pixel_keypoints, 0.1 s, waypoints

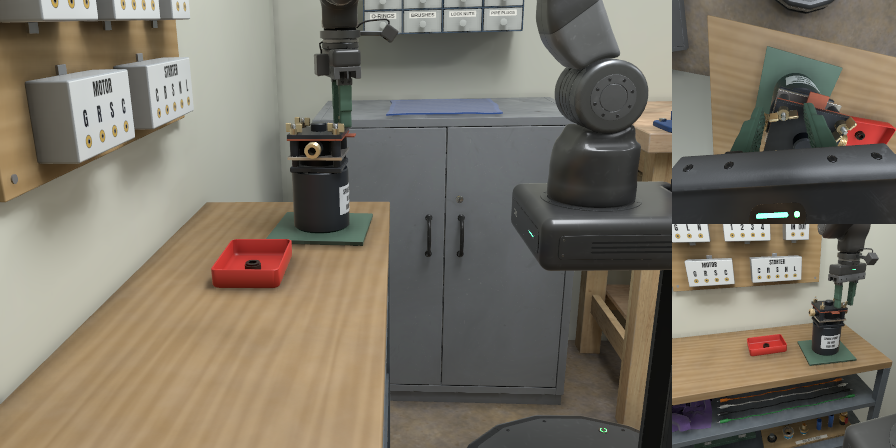R 11 -188 1178, 3 95 30, 19 29 -94, 44. Camera 370, -3 -95 -30

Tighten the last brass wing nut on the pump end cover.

R503238501502338503509345498
